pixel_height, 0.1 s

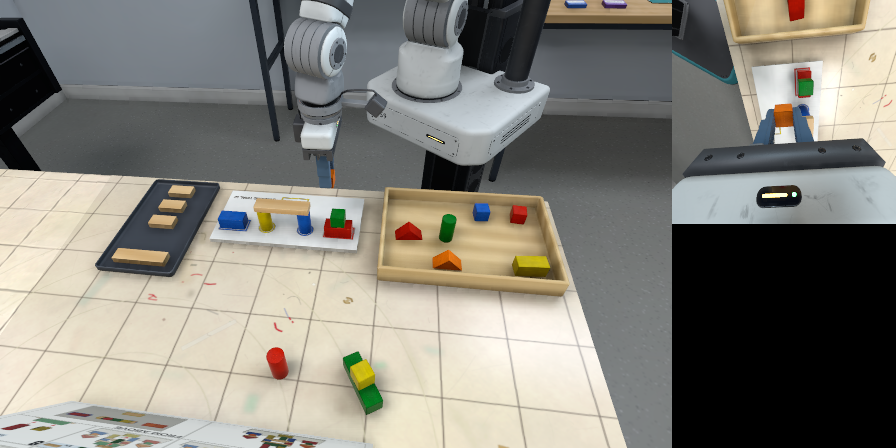R -37 451 573, 1 100 1, -14 1 -99, 24. Base. Camera 566, -3 71 71, 100 4 0

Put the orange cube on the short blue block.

R295175119500500501476 B500500500
